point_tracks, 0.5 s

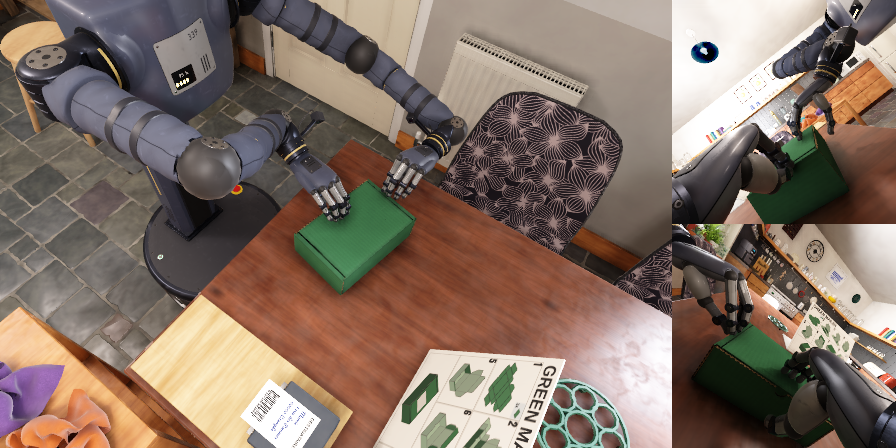R -7 -42 967, 24 76 61, 65 34 -68, 63, tips 15 8 124, 21 86 125, 4 87 125, -13 86 121, -27 88 109. L 125 -85 994, -54 79 28, 45 -1 89, 0, tips 14 -42 124, 21 -51 126, 3 -56 126, -13 -47 122, -27 -49 109. Base. Camera 1612, 6 -54 -84
0: (318.4, 161.3, 0.894)
1: (320.7, 199.7, 0.995)
2: (343.9, 210.6, 0.938)
3: (0.015, 0.008, 0.124)
4: (0.021, 0.086, 0.125)
5: (0.004, 0.087, 0.125)
6: (-0.013, 0.086, 0.121)
7: (-0.027, 0.088, 0.109)
10: (417.2, 145.3, 0.960)
11: (388.8, 187.9, 1.003)
12: (386.0, 187.4, 0.985)
13: (0.014, -0.042, 0.124)
14: (0.021, -0.051, 0.126)
15: (0.003, -0.056, 0.126)
16: (-0.013, -0.047, 0.122)
17: (-0.027, -0.049, 0.109)
base: (0.000, 0.000, 0.000)

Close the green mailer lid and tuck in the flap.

0: (284.8, 169.4, 0.827)
1: (304.7, 216.6, 0.901)
2: (320.3, 219.1, 0.853)
3: (0.015, 0.027, 0.123)
4: (0.021, 0.073, 0.125)
5: (0.004, 0.079, 0.125)
6: (-0.013, 0.080, 0.121)
7: (-0.028, 0.081, 0.109)
10: (417.2, 139.8, 0.928)
11: (390.5, 184.6, 0.979)
12: (387.5, 184.8, 0.961)
13: (0.015, -0.046, 0.122)
14: (0.021, -0.046, 0.124)
15: (0.004, -0.050, 0.125)
16: (-0.013, -0.046, 0.122)
